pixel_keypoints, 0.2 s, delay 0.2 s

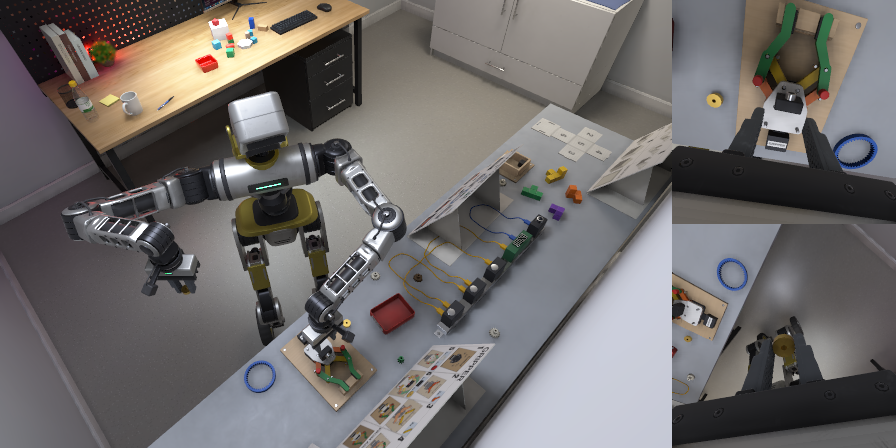R -385 164 1118, 5 63 78, -100 0 6, 25. L -31 341 1258, 4 63 77, -73 55 -41, 47. Base. Camera 1303, -5 -63 -78

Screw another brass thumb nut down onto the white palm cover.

R334555500353594501346594500 L499608521494646523509629517 B500500500
